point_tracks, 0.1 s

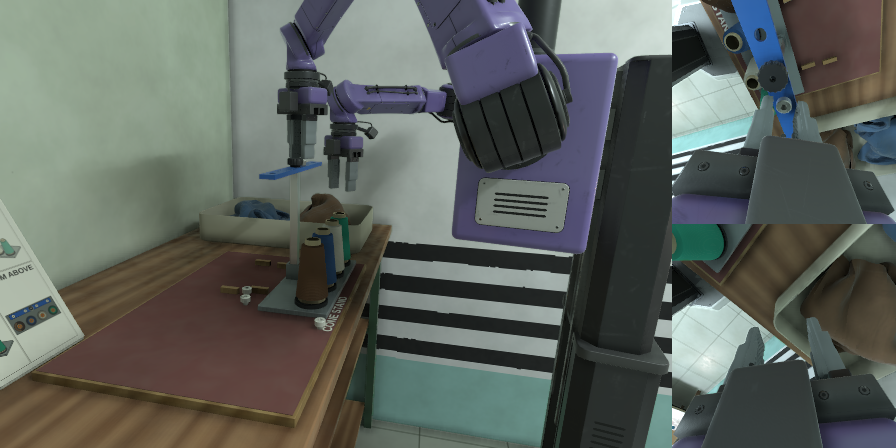R 15 -99 1081, -3 97 23, -69 -19 70, 50. L -69 -145 855, -3 97 23, -74 -17 65, 25. Base. Camera 341, 3 -97 -23
0: (342.6, 135.9, 1.053)
1: (350.9, 185.7, 1.056)
2: (331.6, 182.3, 1.106)
10: (301.1, 88.8, 0.827)
11: (293.0, 150.4, 0.869)
12: (308.5, 151.9, 0.840)
base: (0.000, 0.000, 0.000)

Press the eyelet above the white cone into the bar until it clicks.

0: (342.7, 135.9, 1.054)
1: (351.0, 185.7, 1.057)
2: (331.7, 182.3, 1.106)
10: (301.0, 88.4, 0.827)
11: (297.2, 150.4, 0.861)
12: (304.1, 151.0, 0.848)
